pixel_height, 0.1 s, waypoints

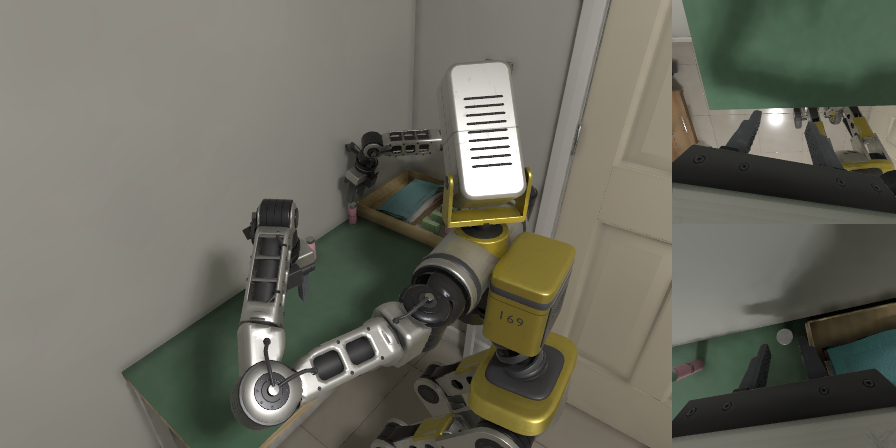R 13 776 1307, -27 93 24, 67 0 74, 39. L -136 643 691, -5 100 7, 83 0 55, 61. Base. Camera 886, -3 56 83, 100 6 0

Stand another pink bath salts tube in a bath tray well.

R354195108500501499500 L286300243501500500500
